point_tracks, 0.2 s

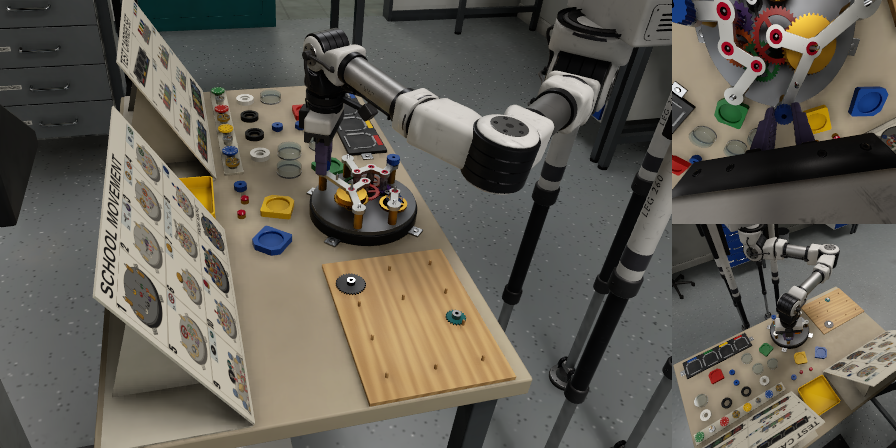R -24 -113 1161, -4 80 60, -24 58 -78, 22. Base. Camera 702, 4 -79 -61
0: (324.2, 105.7, 1.088)
1: (325.3, 157.7, 1.177)
2: (319.6, 169.0, 1.144)
base: (0.000, 0.000, 0.000)

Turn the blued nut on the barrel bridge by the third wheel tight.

0: (323.4, 105.6, 1.088)
1: (324.4, 160.4, 1.169)
2: (319.3, 165.3, 1.155)
